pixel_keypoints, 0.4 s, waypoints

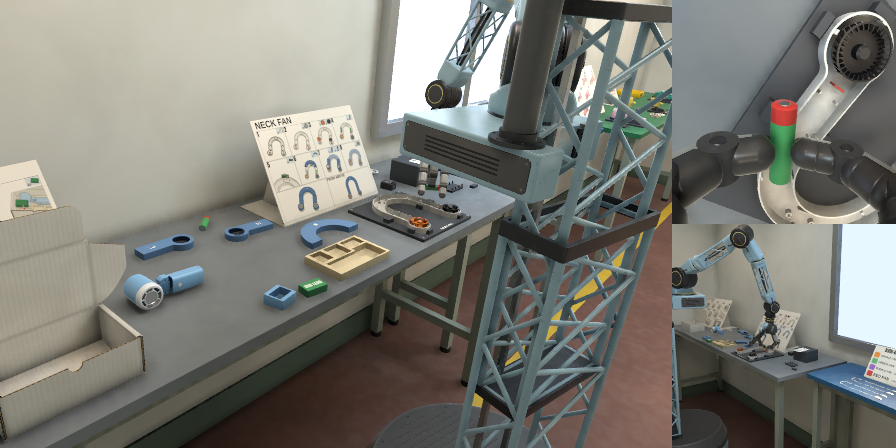R 294 -117 1705, -9 96 27, -15 26 -95, 10, tips 0 -18 158, 30 111 168, 0 15 160, -30 114 166. Base. Camera 626, 7 -91 -40

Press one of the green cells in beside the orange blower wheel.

R588390457582448459580450465t500503498i500498502m500496498r500500500 B500500500
